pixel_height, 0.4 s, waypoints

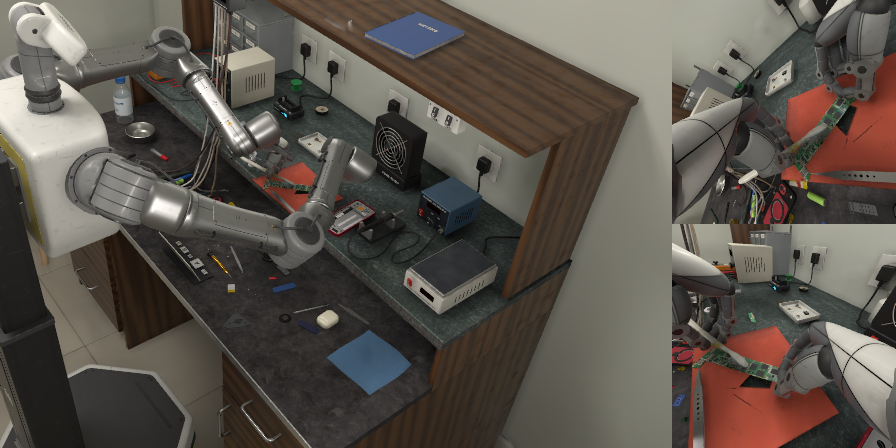R 40 1170 1575, -50 87 6, 11 0 99, 0, tips 19 46 122, 21 57 124, 7 48 68, -11 46 61. L -85 1139 1597, -20 98 7, -38 -1 -93, 6, tips 17 -38 134, 25 -61 135, 6 -60 135, -11 -60 131. Base. Camera 1341, 5 63 77, 100 -9 0

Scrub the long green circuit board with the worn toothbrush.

R314188169500500500500t501510497i501490495m500500500r500500500 L261170198500500499494t494478492i498512495m500508496r500501500 B500500500
